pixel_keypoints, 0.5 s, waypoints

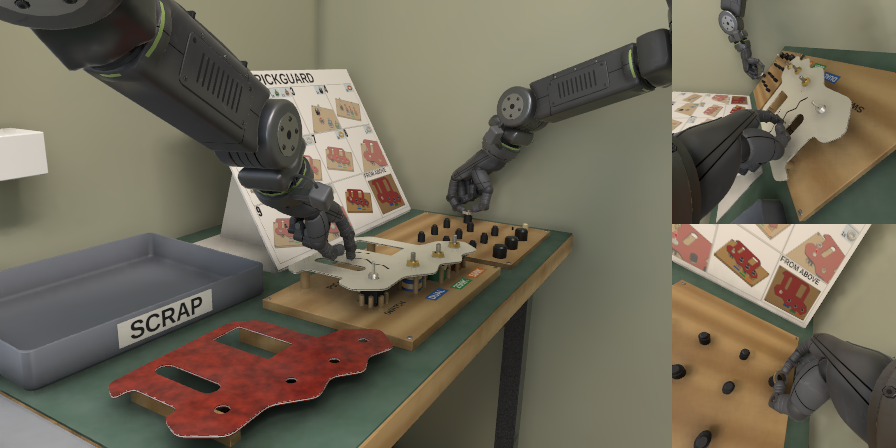R 233 -17 1063, -1 100 6, -67 -5 74, 6, tips 15 25 90, 15 50 93, 6 37 53, -8 36 47, -18 35 43. L -24 52 720, -8 92 38, -58 27 -77, 0, tips 28 -66 80, 25 -97 100, 5 -33 54, -8 -32 50, -19 -32 46. Base. Camera 273, 1 -96 -26

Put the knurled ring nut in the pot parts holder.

R631387503637489499623489503t500499500i500501500m500500501r500500500l500500500 L488436506471584496483575501t500500500i499532506m500500500r500500500l500500500 B500500500
